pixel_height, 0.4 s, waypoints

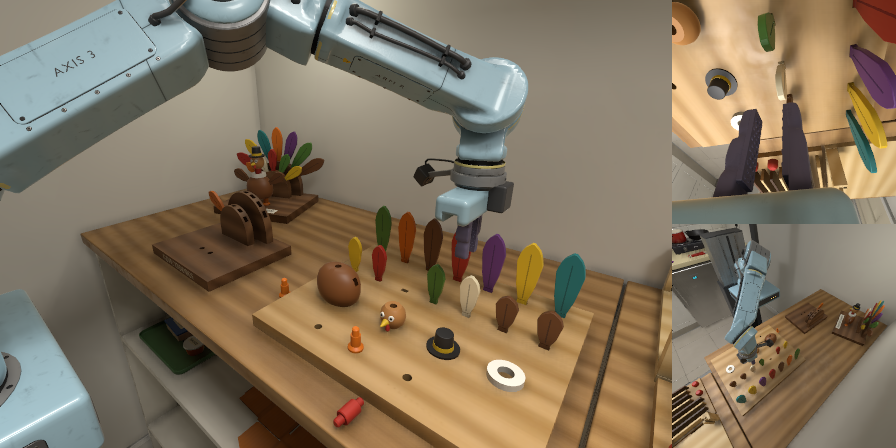R 188 226 472, 1 100 -2, 66 1 75, 19. Base. Camera 363, -1 38 93, 100 1 0

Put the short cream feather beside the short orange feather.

R475259113500500500500 B500500500
